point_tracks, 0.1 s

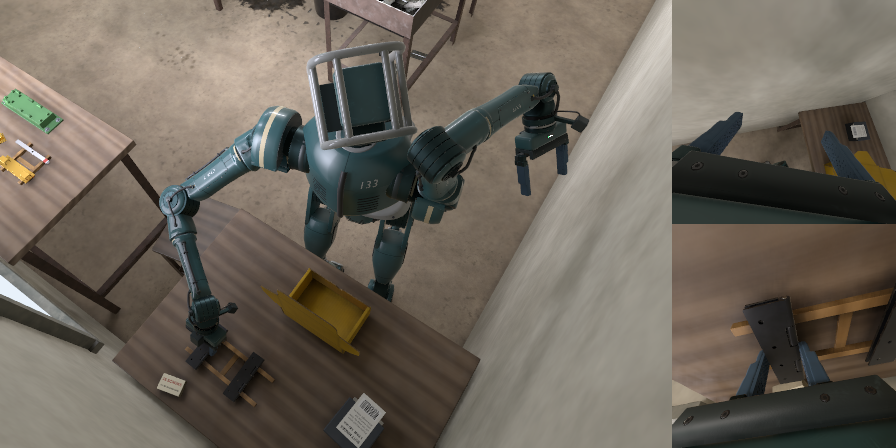R -379 357 1391, -19 66 73, 81 52 -26, 41. L 470 -101 1074, 26 87 43, -84 42 -35, 110. Base. Camera 2227, -2 -43 -90
0: (205.0, 324.7, 1.303)
1: (197.8, 339.1, 1.399)
2: (213.3, 351.5, 1.383)
10: (539.3, 127.8, 1.023)
11: (523.2, 189.9, 1.051)
12: (562.5, 167.5, 1.097)
base: (0.000, 0.000, 0.000)

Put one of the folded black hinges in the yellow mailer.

0: (202.4, 319.9, 1.270)
1: (196.6, 336.6, 1.363)
2: (210.3, 346.7, 1.350)
10: (539.5, 127.6, 1.023)
11: (523.4, 189.7, 1.051)
12: (562.7, 167.3, 1.097)
